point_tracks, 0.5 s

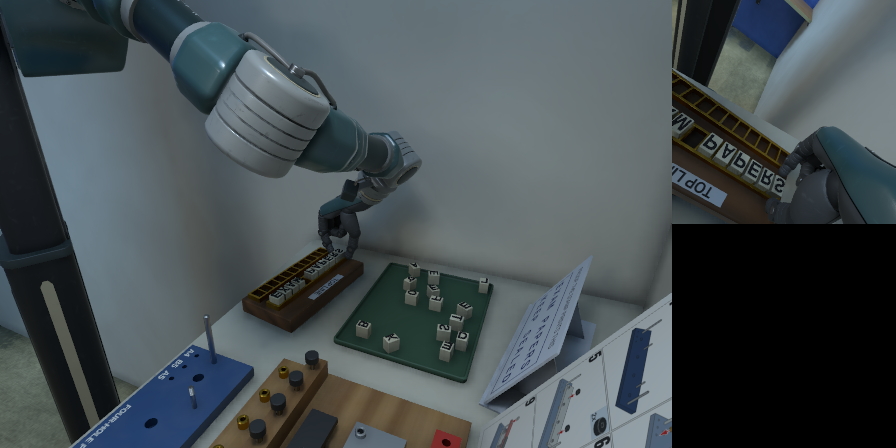R 7 50 835, 3 90 43, -81 -24 54, 15, tips 15 26 124, 15 68 126, 7 43 70, -10 41 61, -22 40 55. Base. Camera 439, -2 -91 -41
0: (337.0, 191.3, 0.783)
1: (345.8, 251.4, 0.825)
2: (331.3, 246.6, 0.844)
3: (0.015, 0.026, 0.124)
4: (0.015, 0.068, 0.126)
5: (0.007, 0.043, 0.070)
6: (-0.010, 0.041, 0.061)
7: (-0.022, 0.040, 0.055)
base: (0.000, 0.000, 0.000)

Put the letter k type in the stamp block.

0: (345.4, 176.3, 0.736)
1: (349.9, 242.7, 0.772)
2: (338.9, 235.7, 0.798)
5: (0.006, 0.043, 0.074)
6: (-0.010, 0.040, 0.065)
7: (-0.021, 0.039, 0.060)
